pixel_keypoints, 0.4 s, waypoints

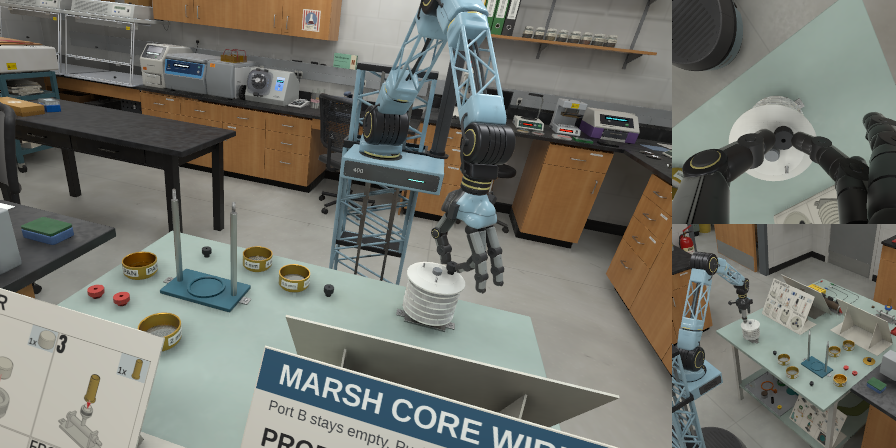R 277 85 942, -11 90 42, 60 40 -69, 18, tips 0 -23 175, 30 99 175, 0 19 177, -30 95 176. Base. Camera 619, 11 -90 -43

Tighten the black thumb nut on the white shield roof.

R629483501614549496619557504t500519493i500500500m500473488r500500500 B500500500
